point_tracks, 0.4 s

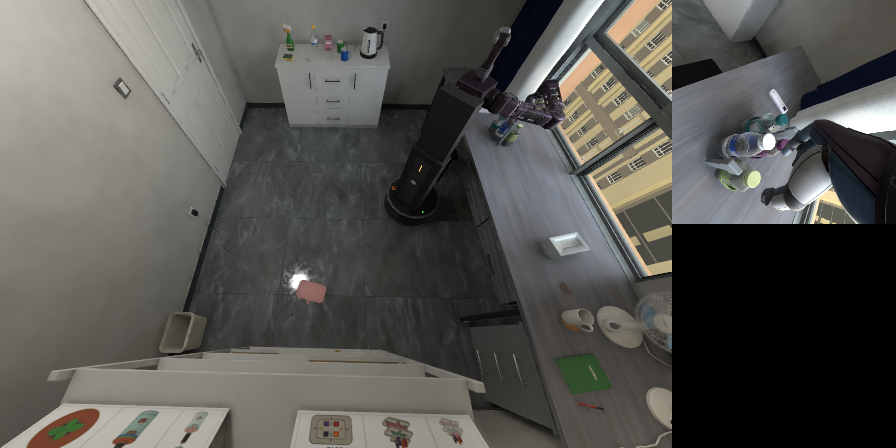R 1330 -806 1552, 26 61 75, 2 -78 63, 30, tips 12 10 104, 13 69 106, 5 36 62, -9 34 55, -18 32 50. Base. Camera 2148, 0 -45 -90
0: (533.9, 88.3, 1.462)
1: (528.7, 108.3, 1.537)
2: (525.0, 105.0, 1.568)
3: (0.012, 0.010, 0.104)
4: (0.013, 0.069, 0.106)
5: (0.005, 0.036, 0.062)
6: (-0.009, 0.034, 0.055)
7: (-0.018, 0.032, 0.050)
base: (0.000, 0.000, 0.000)

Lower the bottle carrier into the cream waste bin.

0: (530.0, 93.1, 1.491)
1: (524.9, 112.3, 1.568)
2: (521.8, 109.4, 1.595)
3: (0.012, 0.015, 0.104)
4: (0.013, 0.064, 0.106)
